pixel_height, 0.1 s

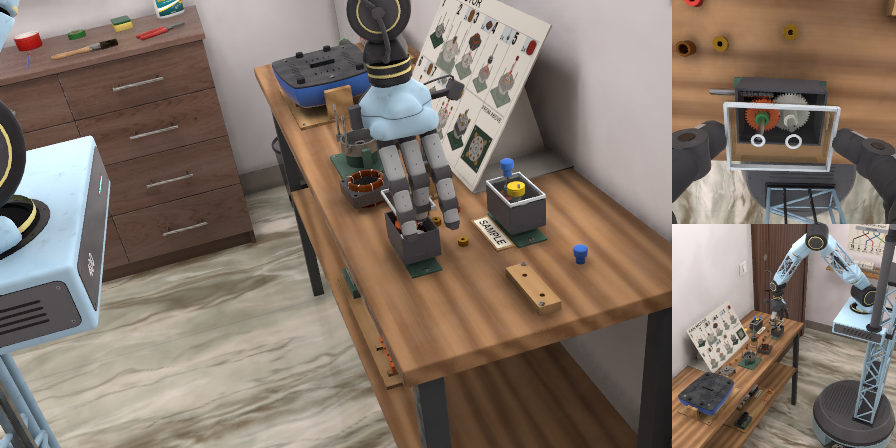R 23 503 899, 1 100 -3, 24 -3 -97, 80, tips 0 -55 176, 30 95 176, 0 48 178, -30 95 177. Camera 615, -8 51 86, 99 16 0

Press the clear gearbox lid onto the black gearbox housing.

R407195107500500500485t500511499i500500500m500484498r500500500
